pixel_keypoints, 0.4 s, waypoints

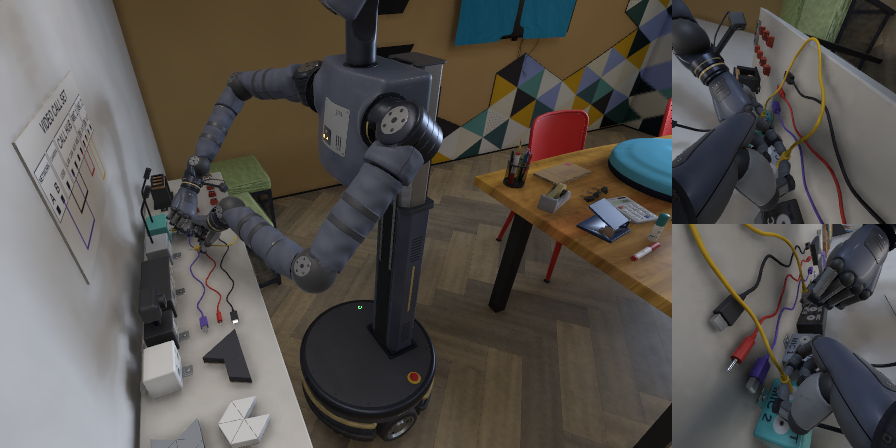R -502 24 1188, -58 78 23, 39 52 -76, 0, tips 18 36 105, 19 56 108, 7 45 63, -10 43 56, -22 42 51. L -395 73 1094, -53 80 28, 38 52 -76, 1, tips 17 -35 106, 18 -58 108, 6 -45 63, -10 -43 56, -22 -42 51. Base. Camera 710, -2 -82 -57

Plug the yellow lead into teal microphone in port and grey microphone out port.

R357465497338508497338513497t502517491i504484488m500499501r500500500l501499501 L382486500364538503363534497t501494497i501505497m500500500r500500500l501501501
